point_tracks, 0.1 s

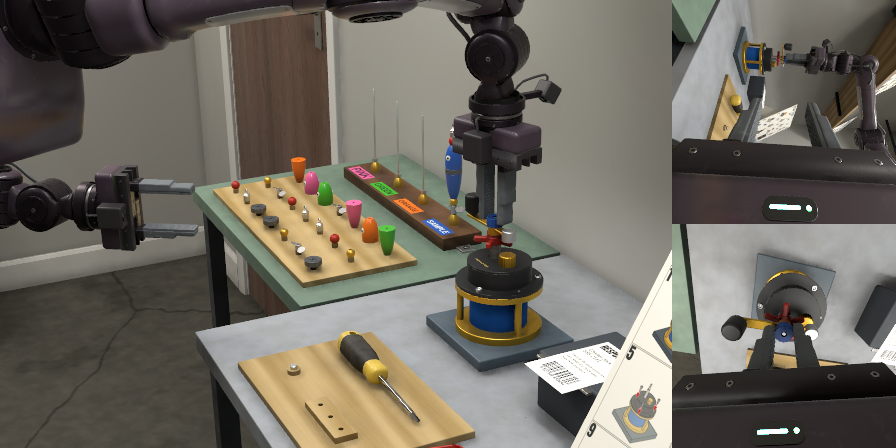R 205 -16 1442, 4 93 36, 63 26 -73, 21. L -206 -19 1540, 98 4 -19, -4 -93 -36, 50. Base. Camera 693, -4 -93 -36
0: (495.7, 120.8, 1.398)
1: (483.1, 206.7, 1.457)
2: (506.5, 214.7, 1.427)
10: (103.3, 205.9, 1.563)
11: (183.4, 184.9, 1.527)
12: (187.6, 232.4, 1.553)
base: (0.000, 0.000, 0.000)

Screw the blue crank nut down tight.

0: (495.3, 120.9, 1.398)
1: (491.8, 208.2, 1.451)
2: (496.6, 213.5, 1.432)
10: (103.0, 205.9, 1.563)
11: (183.1, 184.9, 1.528)
12: (187.4, 232.3, 1.553)
